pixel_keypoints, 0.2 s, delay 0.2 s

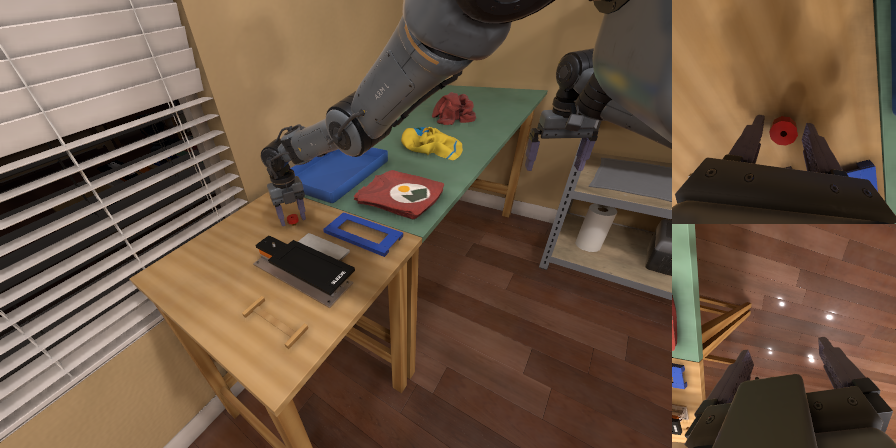R 518 -143 776, 12 80 58, 96 4 -27, 94. L -133 -19 999, 12 80 59, 93 -29 21, 54. Base. Camera 575, -12 -80 -58

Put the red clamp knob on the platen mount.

L448438500462486497449492503 B500500500
